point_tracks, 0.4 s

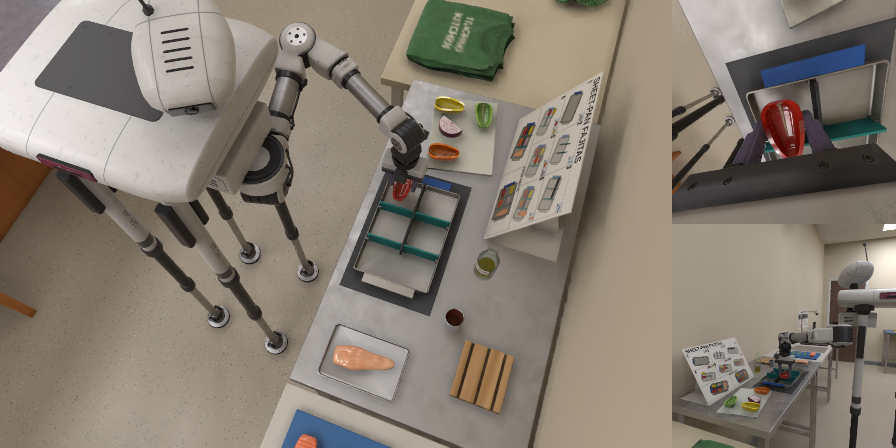R 185 -109 1476, 7 44 90, 93 30 -22, 49. Base. Camera 1361, -8 -44 -90
0: (404.3, 159.2, 1.368)
1: (390.4, 179.5, 1.483)
2: (414.6, 186.7, 1.468)
base: (0.000, 0.000, 0.000)

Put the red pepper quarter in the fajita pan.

0: (403.7, 166.9, 1.403)
1: (390.7, 186.3, 1.518)
2: (413.3, 193.1, 1.503)
